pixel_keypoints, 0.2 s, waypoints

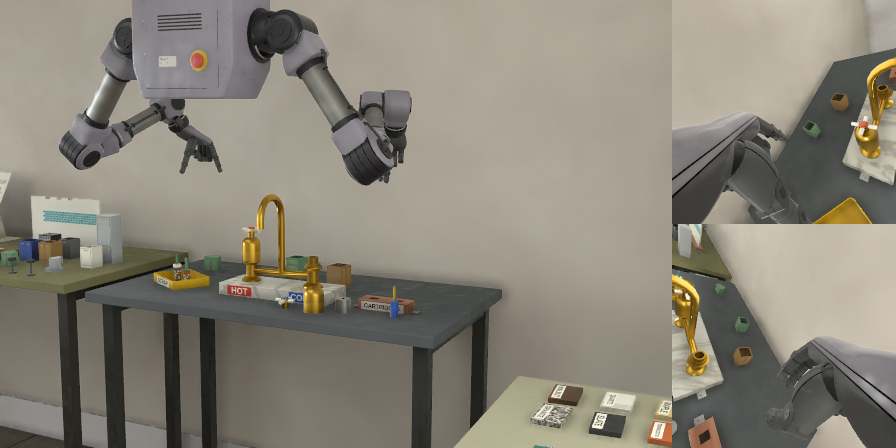R 133 -127 2321, 0 99 14, -10 -14 99, 35, tips 15 22 124, 23 72 125, 5 72 126, -11 40 66, -27 37 59. L -410 -167 2588, 0 99 14, -85 8 -52, 71, tips 15 12 123, 26 -105 125, 5 -44 74, -11 -40 66, -27 -38 59. Base. Camera 561, 0 -99 -14

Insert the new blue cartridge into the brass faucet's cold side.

R549369496550437494546434498t500500500i500500500m500500500r500501500l500500500 L364358500350418499380416501t500501500i500500500m500500500r500500500l500500500 B500500500
